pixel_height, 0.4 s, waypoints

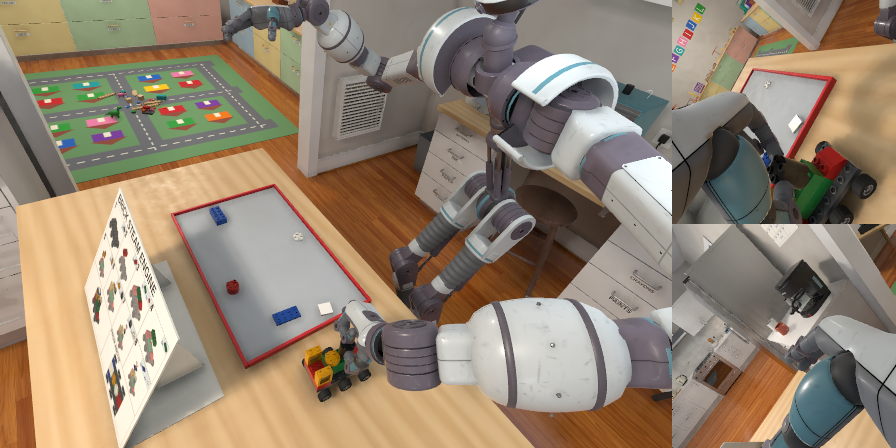R -218 326 1139, -26 25 -93, -95 9 29, 119, tips 21 -14 152, 30 130 154, 6 130 155. L 84 689 376, -34 94 0, 18 6 -98, 15, tips 24 -33 133, 26 -81 135, 9 -55 78. Base. Camera 783, 7 67 74, 99 -10 0

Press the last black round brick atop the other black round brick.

R249033457t500500500 L342346097500500500512t500511501i499489499m500501507 B500500500
